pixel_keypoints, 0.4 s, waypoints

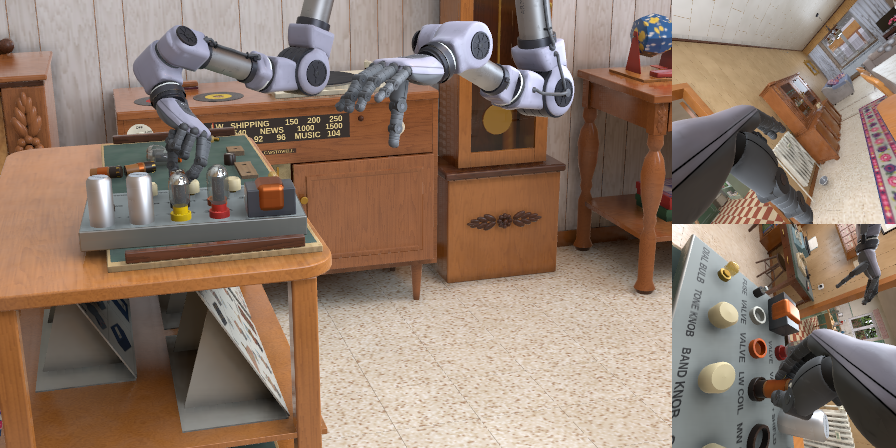R -279 -87 1814, -22 97 -10, 85 14 -51, 14, tips 15 31 124, 21 58 124, 5 62 126, -12 43 56, -28 40 50. L 53 -153 1517, -39 91 -16, 63 39 67, 96, tips 15 12 123, 26 -105 124, 5 -106 125, -16 -106 122, -40 -102 103. Base. Camera 573, -2 -95 -31

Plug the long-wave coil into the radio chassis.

R363341503343434502352437506t505538481i499485493m500478489r500500500l500500500 L564243500558373500511321500t500500500 B500500500
